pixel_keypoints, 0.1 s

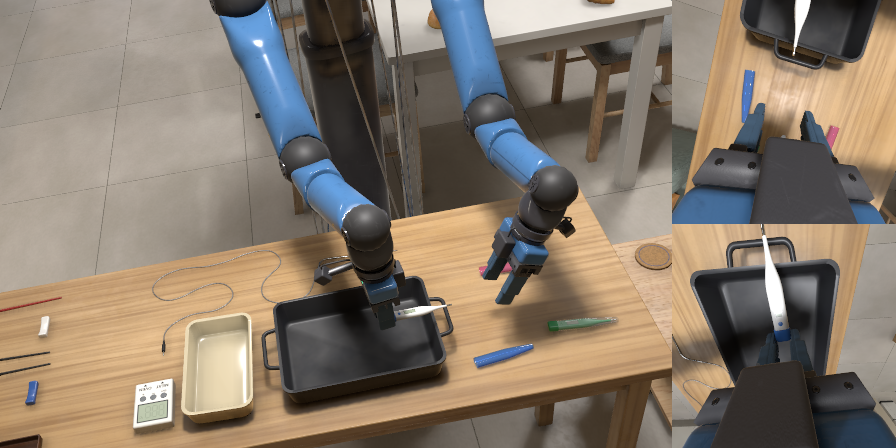R 86 164 1399, 17 71 69, 25 64 -72, 20. L 293 111 1420, -29 76 58, -23 -64 73, 52. Base. Camera 1190, -13 -72 -68

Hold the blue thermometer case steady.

R538569500546630495548641505 L688516500 B526499506
